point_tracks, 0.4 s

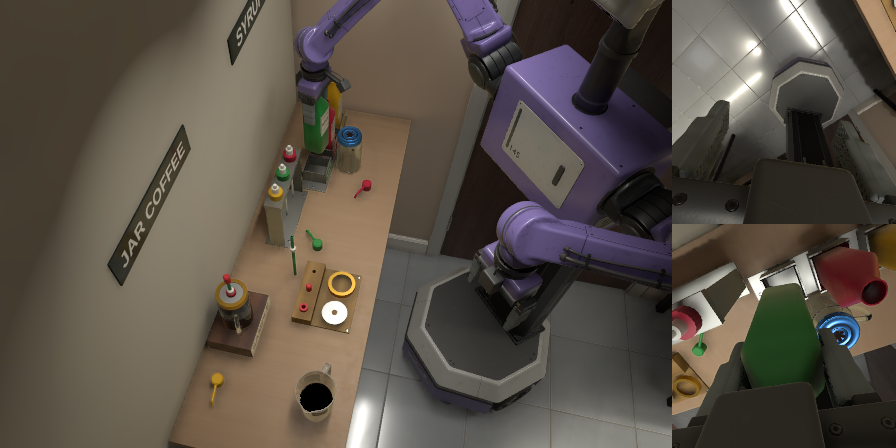R -53 -296 1447, -1 57 82, 42 -74 52, 60. L 278 131 972, -2 57 82, -46 -73 50, 94. Base. Camera 1280, 1 -57 -82
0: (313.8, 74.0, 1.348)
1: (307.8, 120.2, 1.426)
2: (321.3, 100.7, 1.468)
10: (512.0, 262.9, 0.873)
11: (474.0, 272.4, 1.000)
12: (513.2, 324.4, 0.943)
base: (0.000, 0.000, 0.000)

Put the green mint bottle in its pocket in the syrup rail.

0: (314.7, 95.1, 1.405)
1: (312.3, 138.1, 1.483)
2: (318.6, 119.3, 1.524)
10: (512.3, 263.2, 0.873)
11: (474.2, 272.7, 1.000)
12: (513.4, 324.7, 0.943)
